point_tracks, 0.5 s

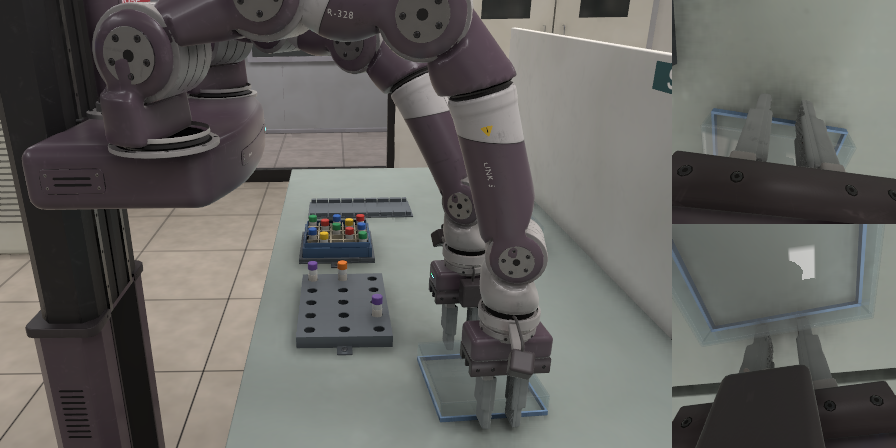R 203 237 747, 1 93 36, 100 -4 7, 26. L 189 174 907, 1 93 37, 100 -4 7, 26. Base. Camera 510, -1 -93 -35
0: (506.0, 328.9, 0.704)
1: (479.1, 413.4, 0.745)
2: (515.4, 411.2, 0.748)
10: (465.0, 265.8, 0.863)
11: (474.2, 336.4, 0.908)
12: (444.5, 337.9, 0.905)
base: (0.000, 0.000, 0.000)

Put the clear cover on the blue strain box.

0: (505.1, 317.5, 0.706)
1: (474.8, 402.7, 0.747)
2: (518.8, 399.9, 0.751)
10: (467.2, 260.3, 0.852)
11: (476.7, 332.2, 0.897)
12: (446.6, 333.8, 0.894)
